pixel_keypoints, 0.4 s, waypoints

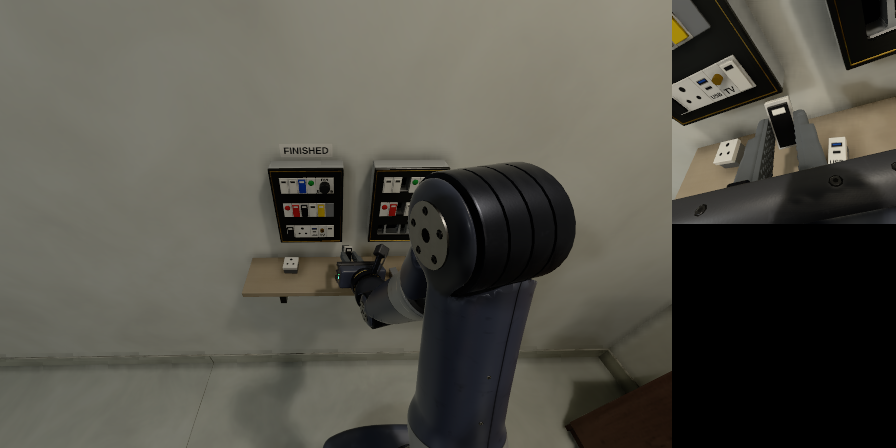R 35 89 717, -24 -33 91, 96 3 26, 21. Base. Camera 1459, 0 -77 -64

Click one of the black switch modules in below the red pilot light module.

R540592530528537503539537490 B500500500
